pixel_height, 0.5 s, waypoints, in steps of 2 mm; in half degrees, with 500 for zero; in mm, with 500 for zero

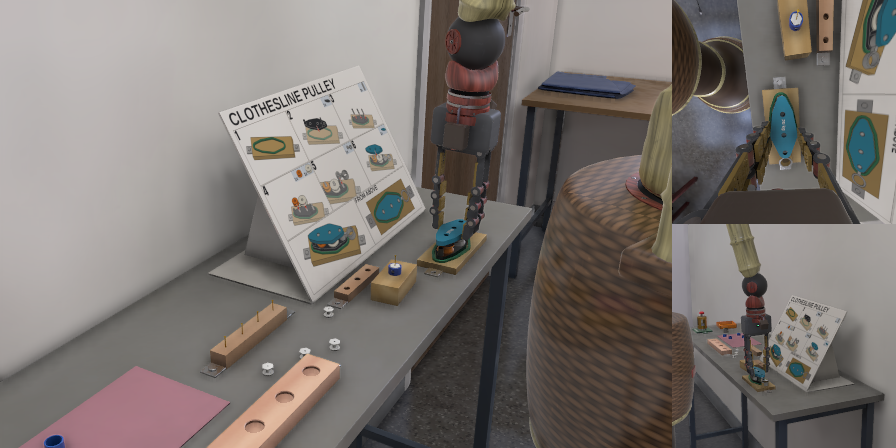R 190 425 1022, -3 100 1, -86 -3 51, 41. Camera 1264, 0 39 92, 100 0 0

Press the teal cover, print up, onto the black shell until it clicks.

R454221417500500500494
